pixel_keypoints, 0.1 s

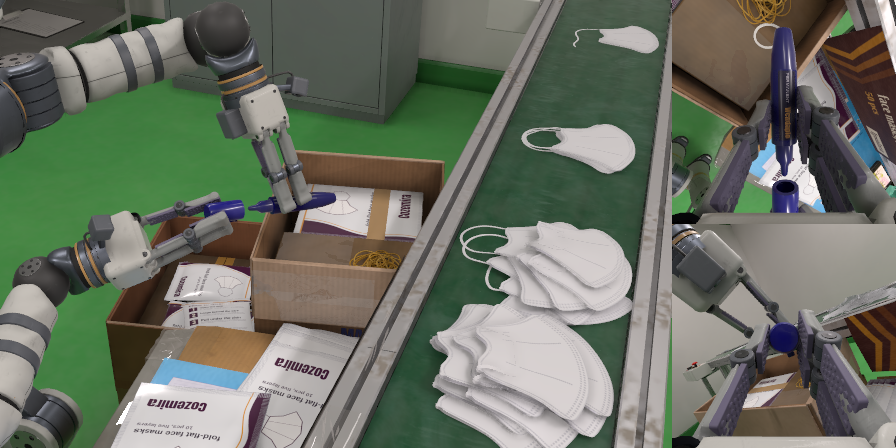R -160 -12 1126, 92 -38 8, 38 81 -44, 25. L -66 -41 1177, 34 89 29, 51 9 -85, 22. Camera 804, 2 -85 -53

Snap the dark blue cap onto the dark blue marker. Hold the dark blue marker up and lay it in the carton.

R299537508383474502388493512 L418330500453454508447453492
